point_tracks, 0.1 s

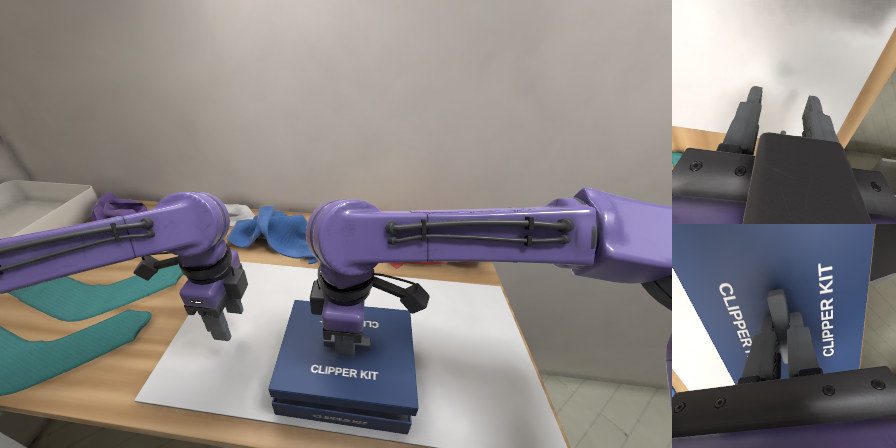R 15 179 453, 2 80 60, -13 60 -79, 13. L -186 165 508, 0 80 59, -12 59 -80, 43. Base. Camera 522, 0 -81 -59
0: (344.9, 287.1, 0.381)
1: (346.0, 329.6, 0.466)
2: (343.8, 349.5, 0.439)
10: (209.4, 269.5, 0.437)
11: (218.9, 335.3, 0.483)
12: (234.3, 304.1, 0.533)
base: (0.000, 0.000, 0.000)

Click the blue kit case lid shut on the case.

0: (343.0, 293.7, 0.385)
1: (345.5, 334.7, 0.470)
2: (343.7, 351.8, 0.447)
10: (209.4, 269.4, 0.437)
11: (218.9, 335.3, 0.482)
12: (234.2, 304.0, 0.533)
